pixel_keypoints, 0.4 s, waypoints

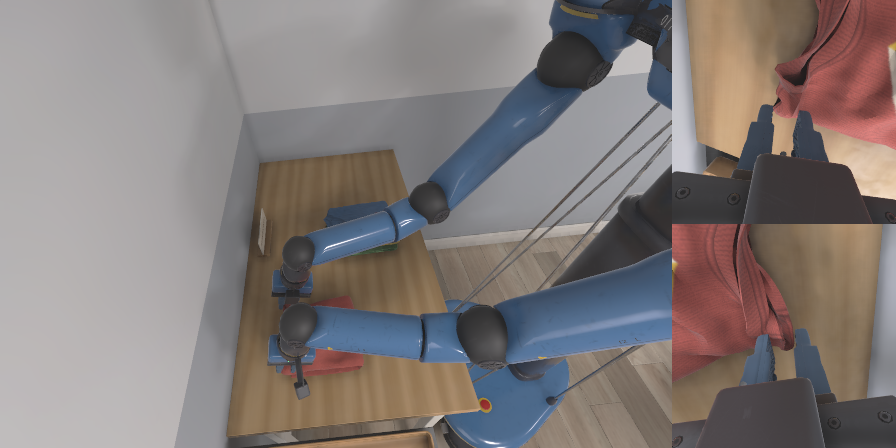R -129 210 835, -23 66 72, -97 -8 -23, 22. L -116 329 730, -22 66 72, 97 8 23, 22. Base. Camera 815, -6 -65 -76

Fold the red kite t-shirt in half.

R459570471460609474441607471 L459672467461702473438704465 B500500500
